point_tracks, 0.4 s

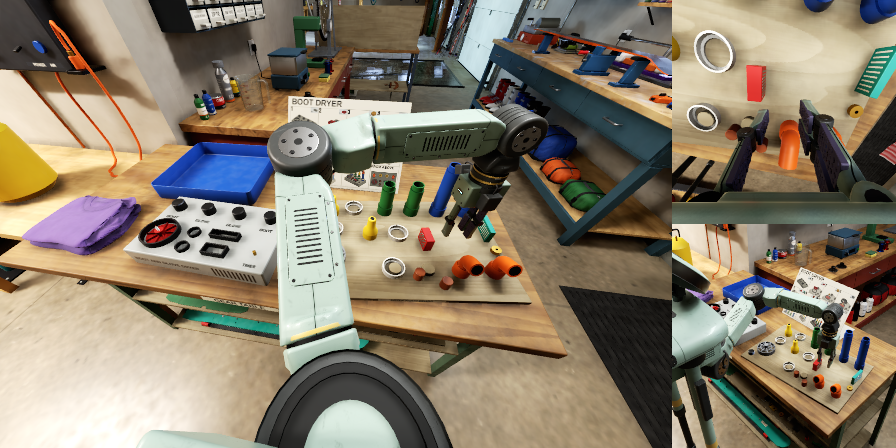R 302 11 560, 0 70 72, 99 -9 9, 39. Base. Camera 517, 0 -69 -72
0: (478.0, 188.7, 0.474)
1: (444.8, 228.5, 0.557)
2: (466.9, 226.3, 0.563)
base: (0.000, 0.000, 0.000)

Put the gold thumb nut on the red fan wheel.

0: (527.0, 191.1, 0.476)
1: (486.7, 230.5, 0.559)
2: (508.2, 228.1, 0.565)
